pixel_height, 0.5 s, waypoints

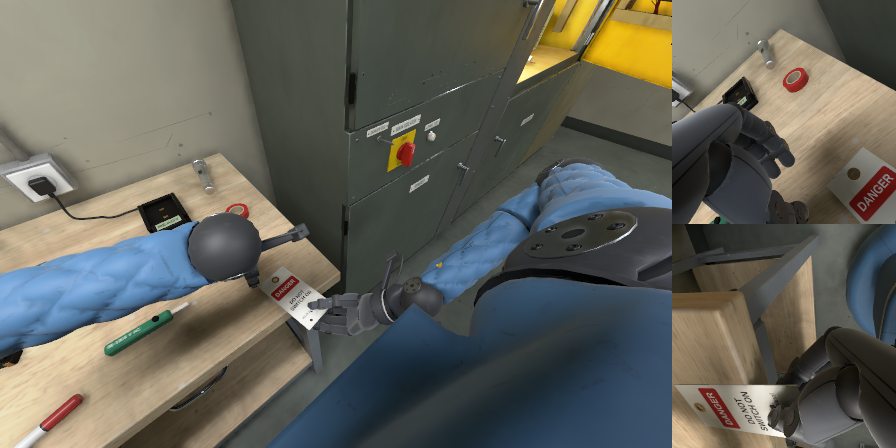R -43 515 245, -100 0 7, 0 100 0, 0, tips 17 39 123, 24 52 124, 6 52 124, -13 50 122. L -167 407 264, 0 100 0, 61 0 -79, 34, tips 17 -21 123, 26 -72 125, 6 -72 125, -15 -73 121. Camera 516, 0 72 69, 100 0 0

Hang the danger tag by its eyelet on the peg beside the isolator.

R315307000500500500500t501513496i500496498m500498499r500497498 L245271109500500500501t500500500i500500500r500500500
